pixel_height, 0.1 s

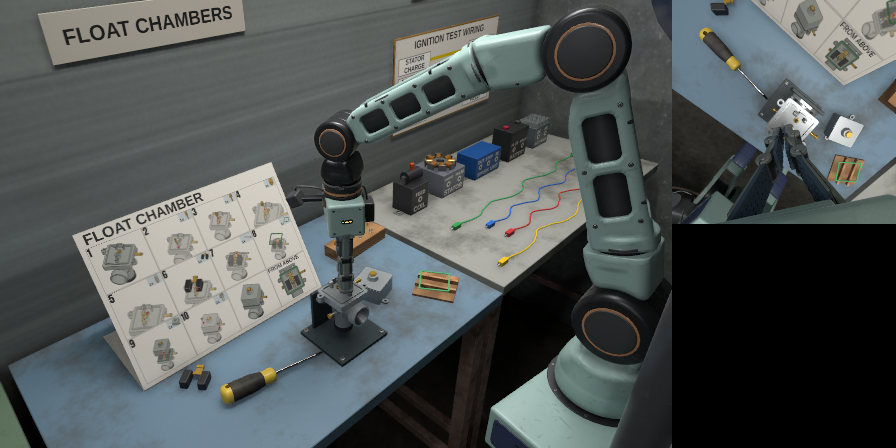R 1 571 746, 1 100 -1, -12 1 99, 4. Base. Camera 719, -1 52 86, 100 3 0

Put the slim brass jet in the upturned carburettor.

R344278148501557499496 B500500500
